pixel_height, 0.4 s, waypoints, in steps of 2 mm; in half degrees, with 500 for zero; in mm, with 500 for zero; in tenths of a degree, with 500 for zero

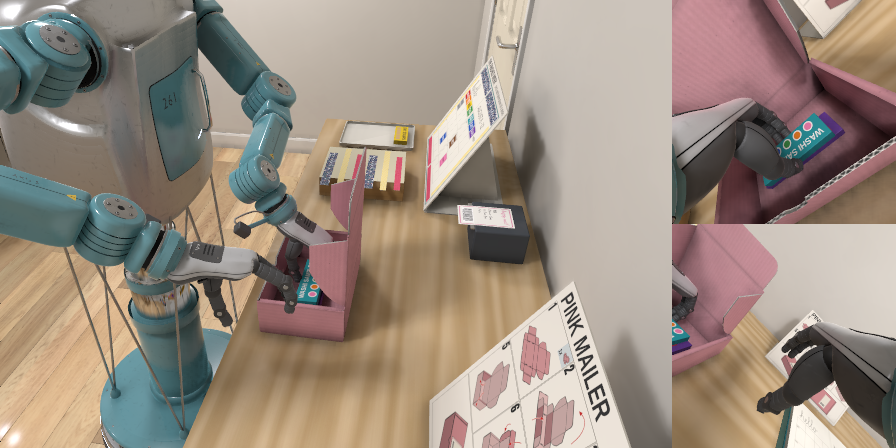R -108 513 553, 34 94 1, 94 -34 2, 80, tips 15 -1 125, 21 94 125, 4 94 125. L -40 650 786, 0 100 0, -99 0 16, 36, tips 15 -19 124, 21 -70 125, 4 -70 125. Base. Camera 1489, 0 56 83, 100 -1 0

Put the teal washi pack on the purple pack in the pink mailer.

R256308488500500500501t500500500i500500500m501500500 L312277420500500500502t500502500i500499500m500498500 B500500500
